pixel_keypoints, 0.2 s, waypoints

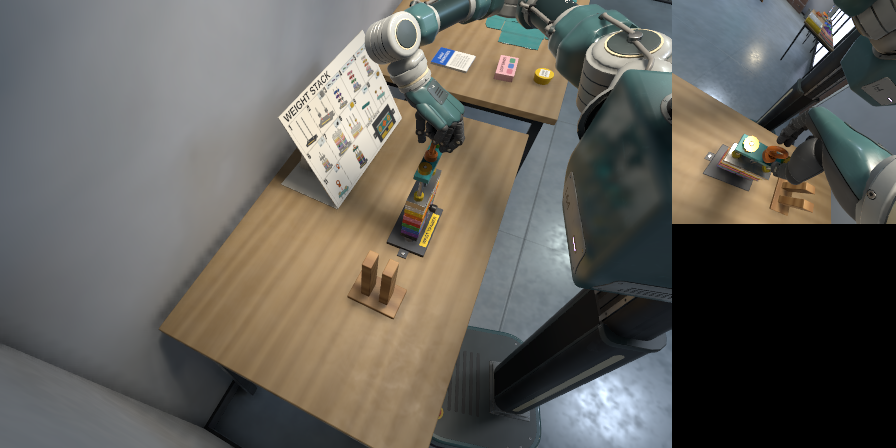R 200 -167 781, 4 57 82, 87 38 -31, 29, tips 13 20 125, 21 62 126, 5 65 125, -9 40 63, -21 38 54. Base. Camera 868, -4 -57 -82

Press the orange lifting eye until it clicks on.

R618275450591351458618364455t500500500i500502500m499503500r500500500l500500500 B500500500
